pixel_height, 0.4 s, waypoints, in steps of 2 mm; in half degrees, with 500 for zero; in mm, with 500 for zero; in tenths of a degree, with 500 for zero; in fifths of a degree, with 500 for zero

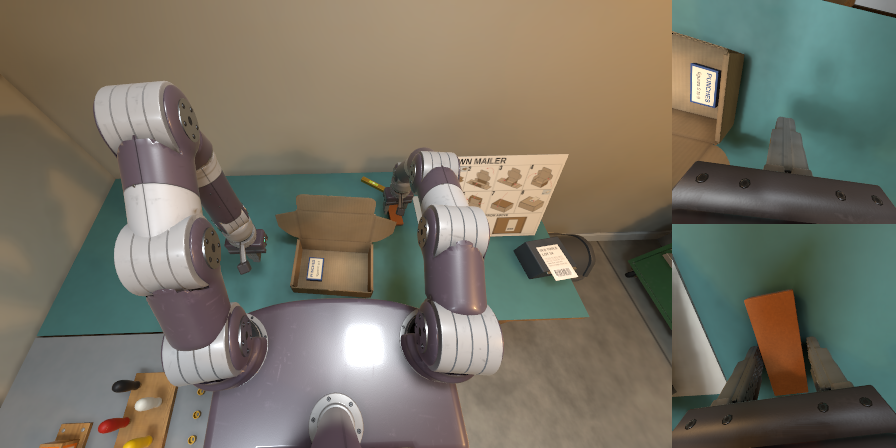R 223 849 562, 3 100 6, -99 4 -10, 55. L -233 713 306, 0 100 0, -100 0 -3, 0. Base. Head -2 60. Camera 1626, 0 86 50, 100 0 0

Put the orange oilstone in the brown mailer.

R393208389500500500484 L256255456 B500500500 E500499
